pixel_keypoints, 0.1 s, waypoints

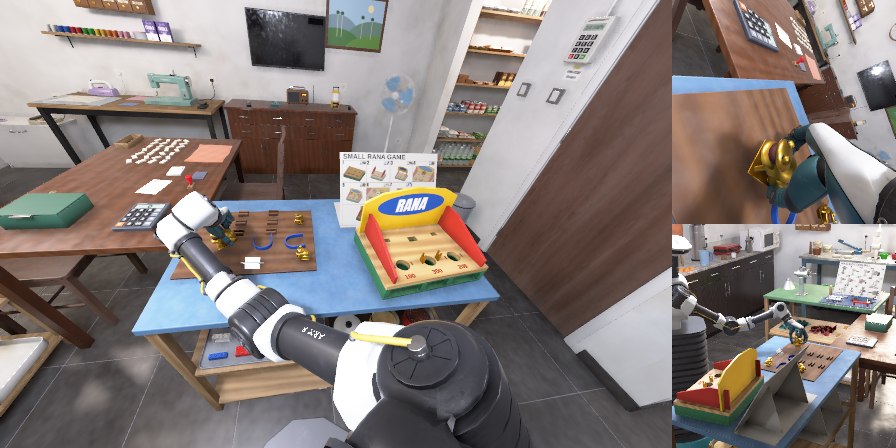R -357 41 737, 21 63 74, -55 -55 63, 50, tips 16 15 124, 24 79 125, 6 80 125, -10 42 56, -22 41 51. Base. Head -53 35. Camera 1386, 8 -78 -62

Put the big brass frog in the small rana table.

R369471487394517495390502483t501522496i499490499m500487497r500500499l501499500 B500500500 E503499
